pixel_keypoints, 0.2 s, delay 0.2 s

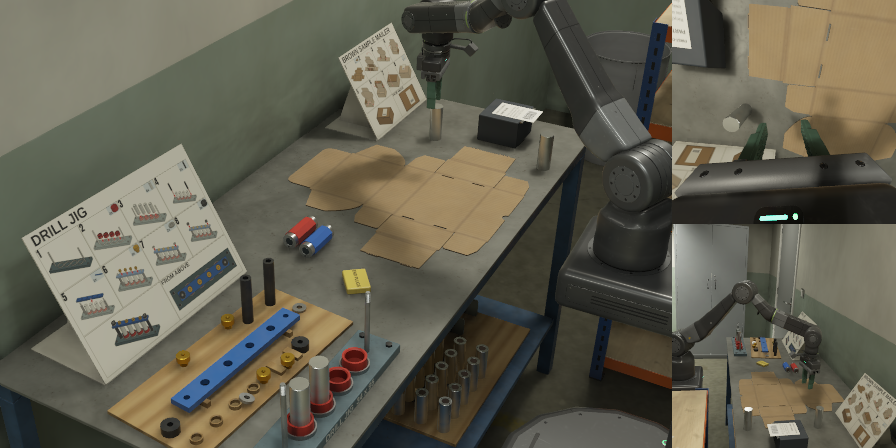R 244 -311 2371, 0 85 52, -32 49 -81, 47. Base. Camera 1147, 0 -85 -53

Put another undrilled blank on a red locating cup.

R602237538602295536596310537 B500500500
